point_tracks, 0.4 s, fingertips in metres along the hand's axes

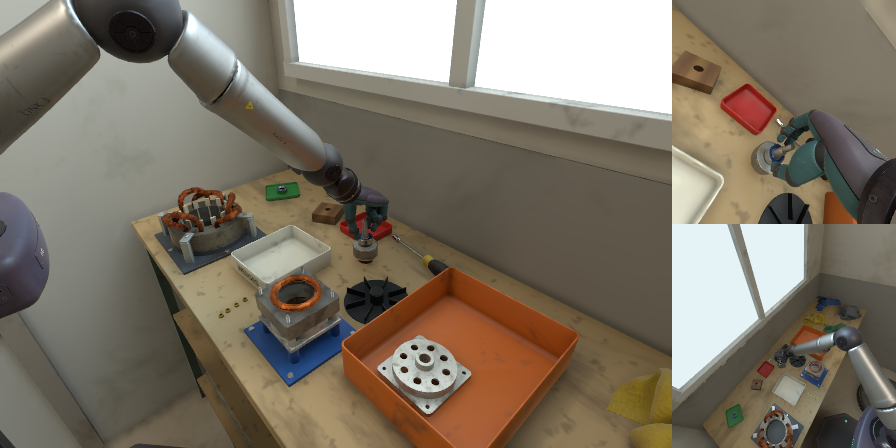R 63 13 852, 10 84 54, 69 -45 57, 31, tips 15 24 124, 23 70 126, 6 70 126, -10 41 62, -22 40 56. Base. Camera 1360, -5 -86 -51
0: (359.5, 180.9, 0.787)
1: (355.5, 233.9, 0.838)
2: (370.2, 223.5, 0.867)
3 thumb: (0.015, 0.024, 0.124)
4 index: (0.023, 0.070, 0.126)
5 middle: (0.006, 0.070, 0.126)
6 ring: (-0.010, 0.041, 0.062)
7 little: (-0.022, 0.040, 0.056)
base: (0.000, 0.000, 0.000)

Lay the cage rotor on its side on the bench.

0: (359.4, 171.6, 0.777)
1: (355.5, 225.7, 0.827)
2: (369.9, 215.8, 0.855)
4 index: (0.023, 0.069, 0.126)
6 ring: (-0.010, 0.041, 0.065)
7 little: (-0.022, 0.040, 0.058)
